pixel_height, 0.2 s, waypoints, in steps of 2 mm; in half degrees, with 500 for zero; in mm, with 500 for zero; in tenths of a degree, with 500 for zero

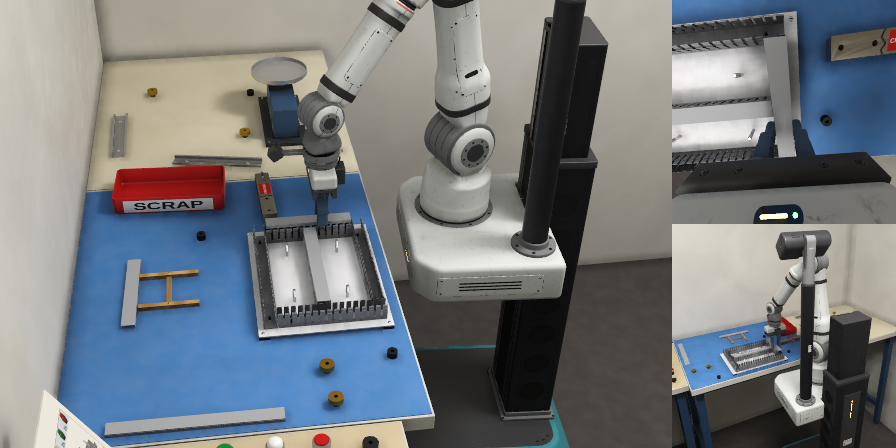R -24 1050 1538, 0 100 0, -14 0 99, 24. Base. Camera 1959, 0 57 82, 100 0 0

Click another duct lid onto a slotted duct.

R320216452500500500476 B500500500
